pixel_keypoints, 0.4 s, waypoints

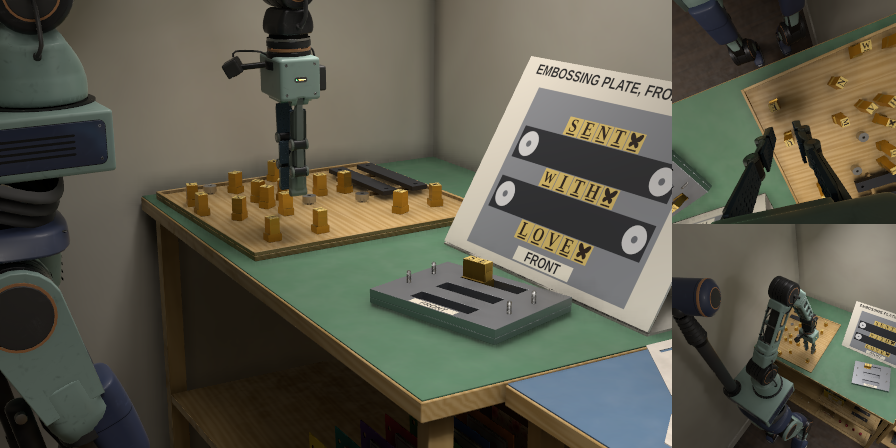R -64 -68 1654, 2 96 28, -37 -25 89, 32. Base. Camera 498, -2 -96 -28

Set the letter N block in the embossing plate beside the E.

R404302547401423546412411546 B500500500
